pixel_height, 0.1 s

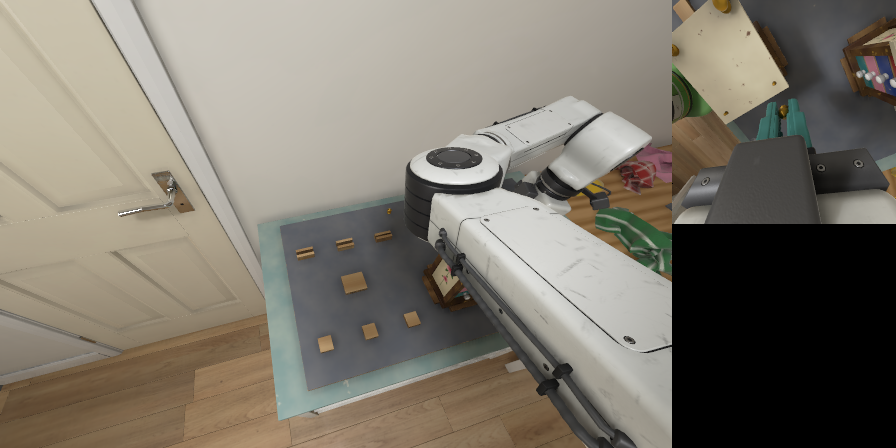R 386 476 356, -20 98 3, 10 -1 100, 12. Base. Camera 679, 0 80 60, 100 0 0

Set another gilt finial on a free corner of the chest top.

R495225207499516501488 B500500500
